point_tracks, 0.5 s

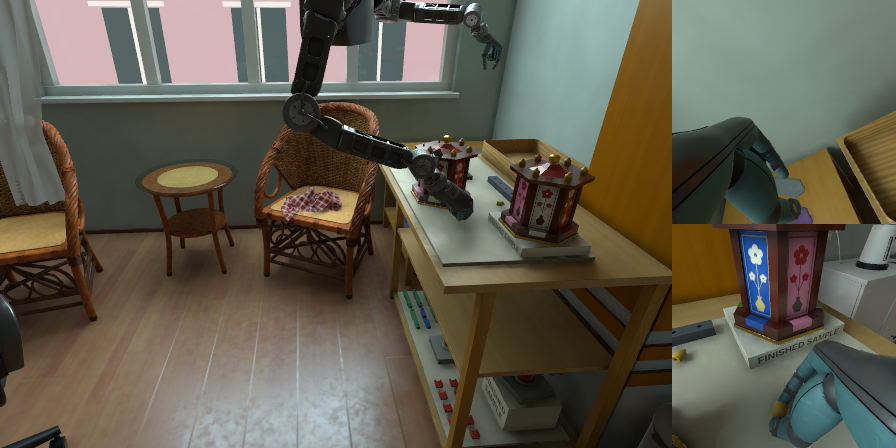R 373 -28 1247, 26 56 79, 75 40 -53, 5, tips 15 33 124, 16 62 125, 6 44 66, -10 41 58. L 661 -677 1777, 0 88 47, -97 12 -23, 14, tips 15 -26 124, 15 -68 126, 6 -44 74, -10 -40 66. Base. Camera 1375, 0 -88 -47
0: (457.6, 188.9, 1.153)
1: (454.8, 212.1, 1.254)
2: (462.4, 215.3, 1.240)
3: (0.015, 0.033, 0.124)
4: (0.016, 0.062, 0.125)
5: (0.006, 0.044, 0.066)
6: (-0.010, 0.041, 0.058)
10: (493.8, 34.9, 1.721)
11: (485.1, 65.6, 1.773)
12: (492.1, 65.4, 1.781)
13: (0.015, -0.026, 0.124)
14: (0.015, -0.068, 0.126)
15: (0.006, -0.044, 0.074)
16: (-0.010, -0.040, 0.066)
base: (0.000, 0.000, 0.000)

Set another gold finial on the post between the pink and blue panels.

0: (434.3, 201.3, 1.084)
1: (438.6, 226.1, 1.179)
2: (444.0, 229.4, 1.166)
3: (0.015, 0.038, 0.123)
4: (0.016, 0.057, 0.124)
5: (0.006, 0.044, 0.065)
6: (-0.010, 0.042, 0.058)
10: (493.7, 35.0, 1.721)
11: (485.1, 65.7, 1.773)
12: (492.0, 65.5, 1.781)
14: (0.015, -0.067, 0.126)
